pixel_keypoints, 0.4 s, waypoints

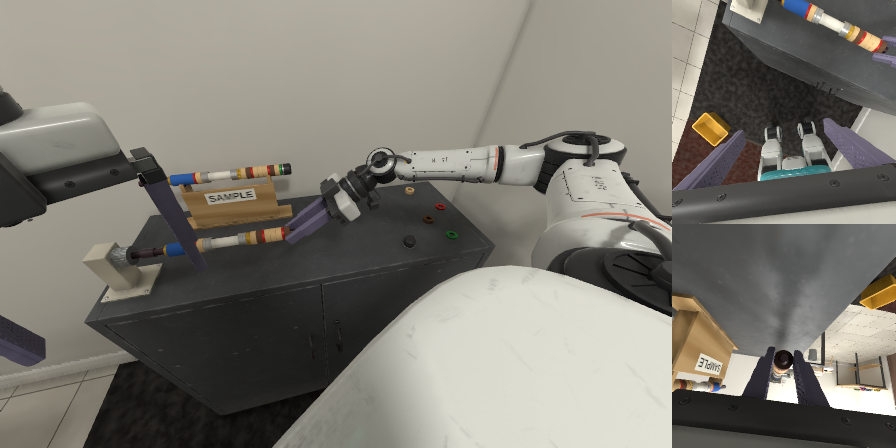R -106 20 550, -80 56 23, 23 64 -74, 30. L -214 73 233, 0 76 65, 72 -45 53, 128. Head -44 40. Camera 456, 0 -76 -65

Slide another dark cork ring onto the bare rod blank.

R496466501455496513458524489 L184459500 E500500
